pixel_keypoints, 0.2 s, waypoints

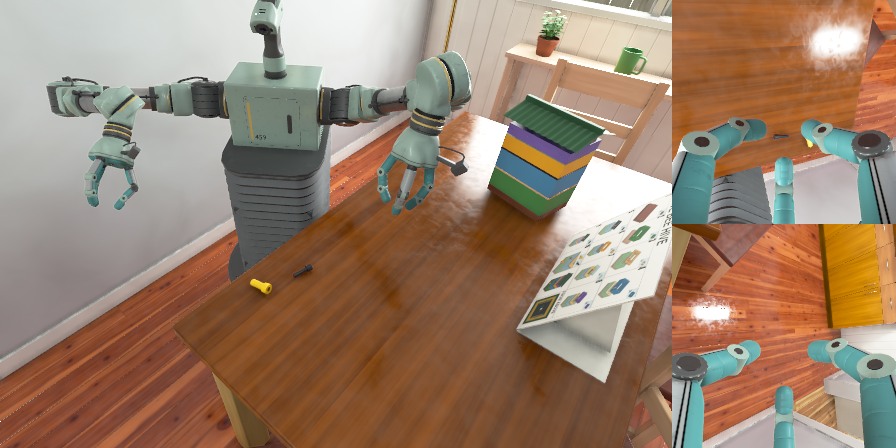R -546 -54 932, -14 98 -12, -87 -18 -45, 50, tips 0 -33 146, 28 17 146, -28 17 146. L 123 -43 786, -23 84 49, -20 45 -87, 37, tips 0 26 147, 23 -13 147, -23 -13 146. Base. Camera 807, 3 -74 -68

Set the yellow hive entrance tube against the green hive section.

R278391500286470502248460498t500499500i501500501m499500501 L569396510551489512548466515t500500500i500500500m500500500 B500500500
